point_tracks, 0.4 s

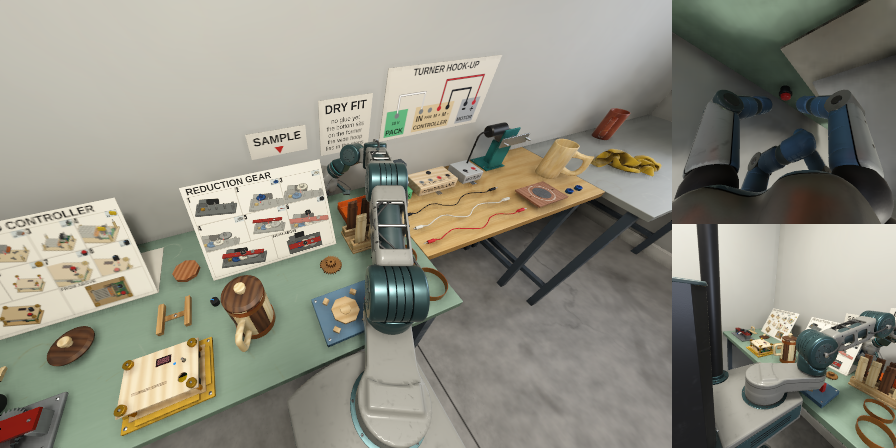R -119 -113 980, -68 46 58, -62 7 -78, 48, tips 0 -35 157, 35 0 158, 0 32 158, 24 0 98. Base. Camera 698, 0 -70 -71
0: (324.6, 177.2, 0.910)
1: (310.8, 194.5, 1.006)
2: (298.4, 194.2, 0.953)
3: (0.000, -0.035, 0.157)
4: (0.035, 0.000, 0.158)
5: (0.000, 0.032, 0.158)
6: (0.024, 0.000, 0.098)
base: (0.000, 0.000, 0.000)

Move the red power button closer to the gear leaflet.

0: (320.6, 180.0, 0.919)
1: (307.2, 197.0, 1.015)
2: (294.8, 196.9, 0.961)
3: (0.000, -0.035, 0.158)
